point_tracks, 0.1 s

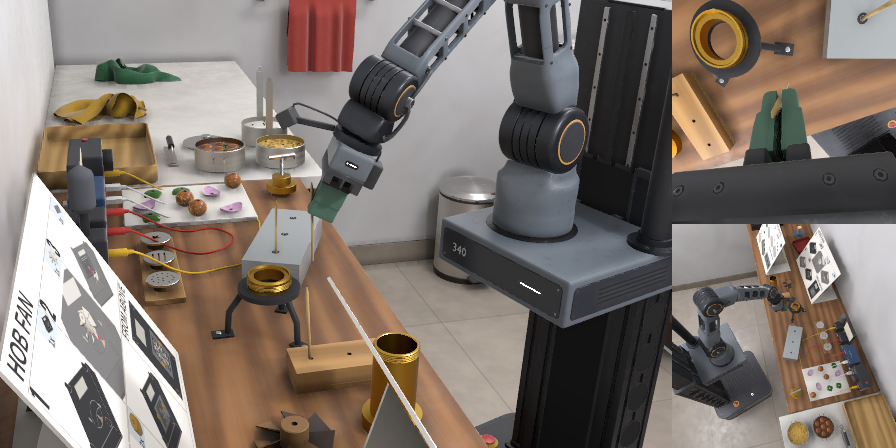R -18 -22 1142, -43 84 32, -3 -36 93, 3. Base. Camera 576, 3 -92 -38
0: (360.0, 132.5, 1.104)
1: (322.3, 210.3, 1.131)
2: (322.1, 204.8, 1.152)
base: (0.000, 0.000, 0.000)

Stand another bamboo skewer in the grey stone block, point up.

0: (348.9, 122.6, 1.151)
1: (311.4, 195.8, 1.183)
2: (312.1, 191.2, 1.202)
